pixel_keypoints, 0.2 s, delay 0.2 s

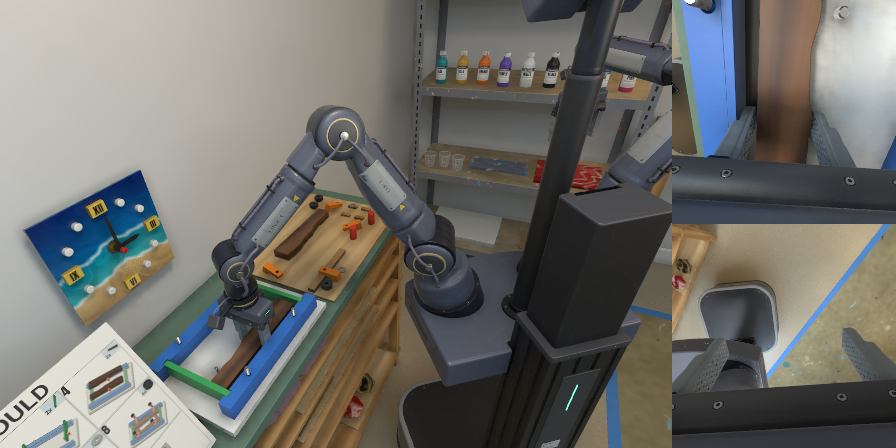R 660 -250 1096, 7 83 56, 98 -17 12, 110. L -181 256 875, 7 83 56, -89 -20 42, 52. Base. Camera 1591, -7 -83 -56

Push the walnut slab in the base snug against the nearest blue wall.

R745301500 L407608493403657496433675491 B500500500
